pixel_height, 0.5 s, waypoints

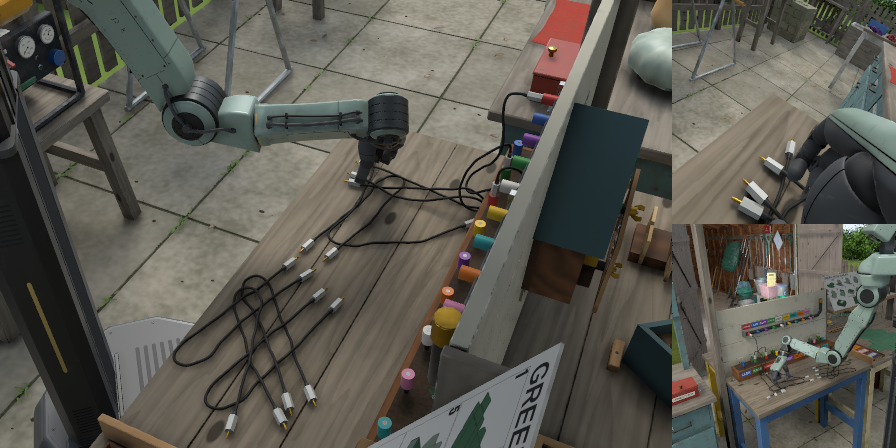R 63 925 1177, -20 98 6, 29 0 96, 26, tips 22 25 129, 22 88 130, 8 52 90, -13 49 80. Base. Camera 980, 0 68 74, 100 0 0

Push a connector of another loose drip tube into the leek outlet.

R364173039501498500499t500500500i500500500m500500500r500500500 B500500500
